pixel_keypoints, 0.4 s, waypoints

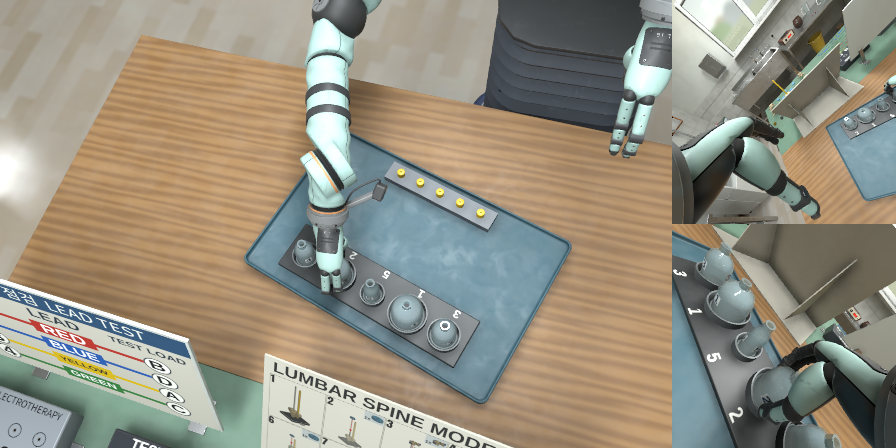R 3 80 1138, 11 41 90, -18 90 -39, 46, tips 13 9 105, 20 67 105, 5 68 106. L 334 -129 780, 11 42 90, 26 -89 38, 81, tips 13 10 103, 18 -89 104, 3 -90 105. Camera 1103, -11 -41 -90

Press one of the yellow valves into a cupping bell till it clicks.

R492527497504538499496599495t500497500i500506500m500506500 L818231500
